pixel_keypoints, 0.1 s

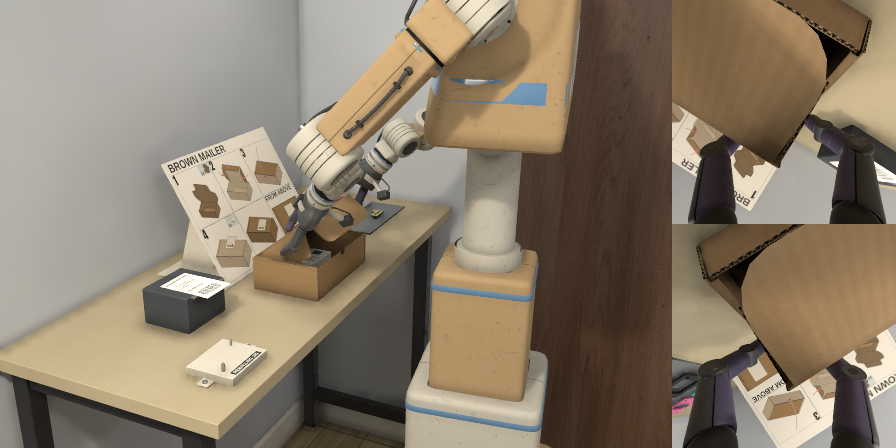R -10 -32 1716, -66 68 31, -61 -25 -75, 41, tips 0 -28 146, 0 30 146. L -101 31 1545, -46 55 70, -11 75 -66, 48, tips 0 33 146, 0 -32 146. Base. Camera 666, 0 -94 -33

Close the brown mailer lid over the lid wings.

R529426500504484502486473499t500495500i500503500 L476472500449541499454500501t500501500i500500500 B500500500
